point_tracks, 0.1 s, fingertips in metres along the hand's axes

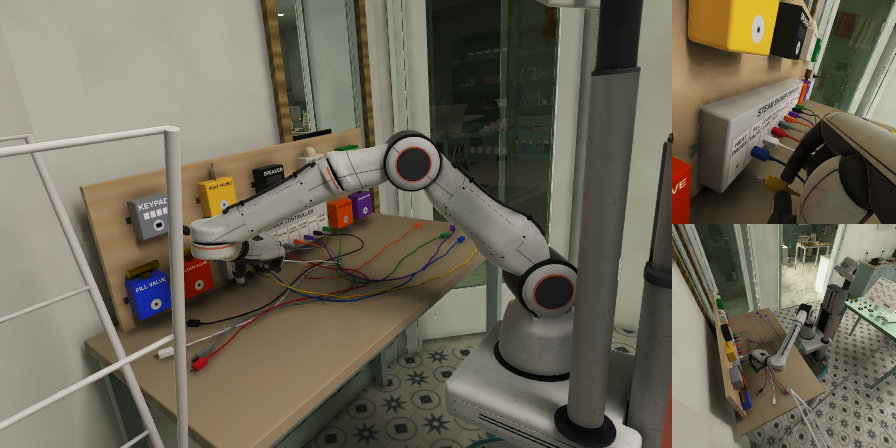R -214 135 1110, -9 73 68, 54 -54 65, 2, tips 24 50 154, 26 83 157, 9 65 88, -15 62 79, -32 59 72. Base. Camera 485, -10 -95 -30
0: (251.7, 242.5, 1.029)
1: (250.8, 277.0, 1.103)
2: (256.3, 271.9, 1.117)
3 thumb: (0.024, 0.050, 0.154)
4 index: (0.026, 0.083, 0.157)
5 middle: (0.009, 0.065, 0.088)
6 ring: (-0.015, 0.062, 0.079)
7 little: (-0.032, 0.059, 0.072)
base: (0.000, 0.000, 0.000)

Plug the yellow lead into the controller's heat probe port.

0: (249.4, 242.5, 1.033)
1: (248.6, 276.0, 1.110)
2: (253.8, 271.4, 1.122)
3 thumb: (0.026, 0.056, 0.152)
4 index: (0.027, 0.077, 0.154)
6 ring: (-0.014, 0.061, 0.079)
7 little: (-0.031, 0.059, 0.072)
